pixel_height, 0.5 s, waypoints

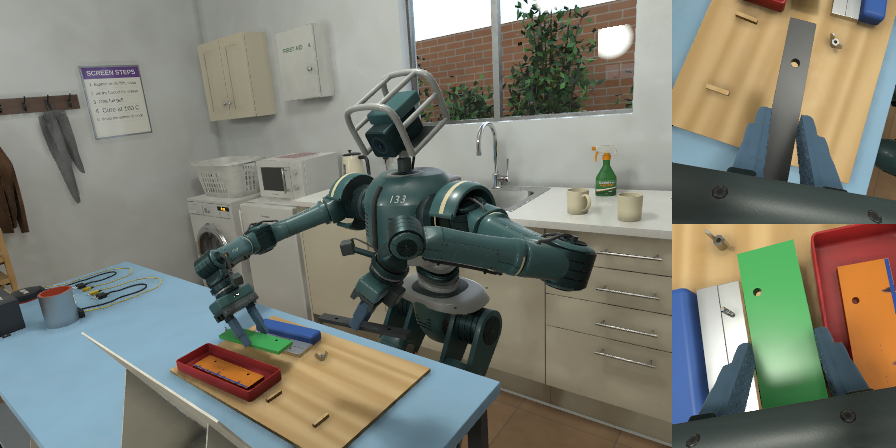R -261 526 1046, 46 83 -31, -56 1 -83, 52. L 1 412 840, -44 84 30, 56 0 83, 23. Base. Camera 599, -3 25 97, 99 11 0

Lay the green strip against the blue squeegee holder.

R259331073500500500487 L359318188500500500487 B500500500
